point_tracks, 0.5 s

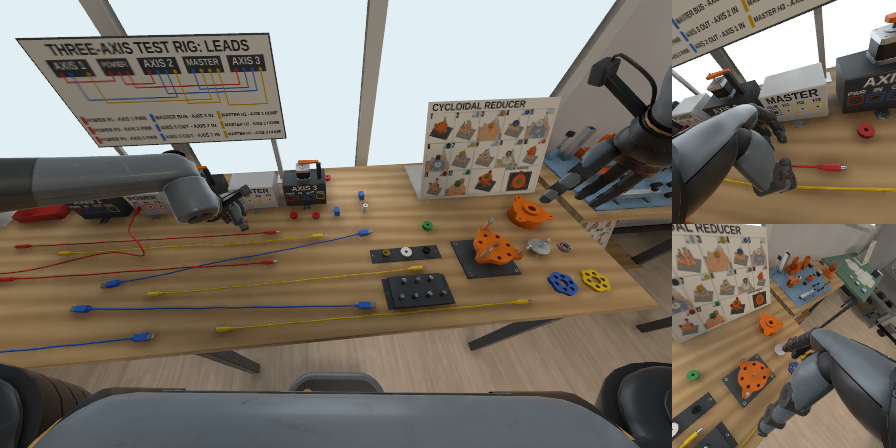R 404 -56 396, -25 61 75, 89 -17 43, 96, tips 17 -13 122, 29 106 123, 6 107 125, -18 107 121. L -262 -9 642, 25 55 79, 51 62 -59, 11, tips 17 -27 108, 26 -65 109, 6 -43 75, -13 -40 67. Base. Camera 560, 0 -62 -78
0: (653.3, 128.6, 0.306)
1: (548.2, 195.4, 0.371)
2: (577.5, 188.1, 0.421)
3: (0.017, -0.013, 0.122)
4: (0.029, 0.106, 0.123)
5: (0.006, 0.107, 0.125)
6: (-0.018, 0.107, 0.121)
10: (215.5, 192.1, 0.547)
11: (245.1, 223.2, 0.633)
12: (242.2, 216.6, 0.651)
13: (0.017, -0.027, 0.108)
14: (0.026, -0.065, 0.109)
15: (0.006, -0.043, 0.075)
16: (-0.013, -0.040, 0.067)
base: (0.000, 0.000, 0.000)

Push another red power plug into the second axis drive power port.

0: (652.9, 128.8, 0.306)
1: (547.9, 195.4, 0.371)
2: (577.2, 188.2, 0.421)
10: (230.0, 191.4, 0.552)
11: (256.6, 223.4, 0.636)
12: (254.7, 216.3, 0.655)
14: (0.025, -0.065, 0.109)
